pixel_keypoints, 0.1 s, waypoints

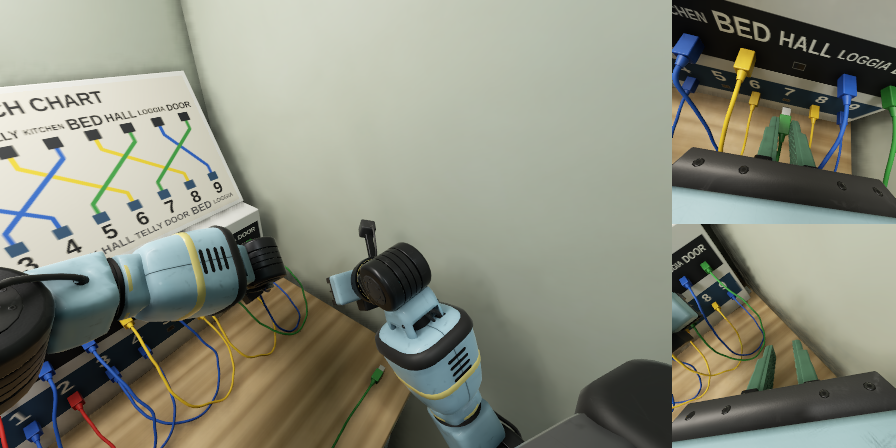R 19 122 567, -28 26 92, 92 -21 34, 25. L -237 151 629, -54 41 74, 59 -44 68, 15. Base. Head -22 34. Camera 605, 0 -83 -56

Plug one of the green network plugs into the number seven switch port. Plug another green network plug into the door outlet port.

R531583501498594501518585501 L407595557396609541388617558 B500500500 E501501
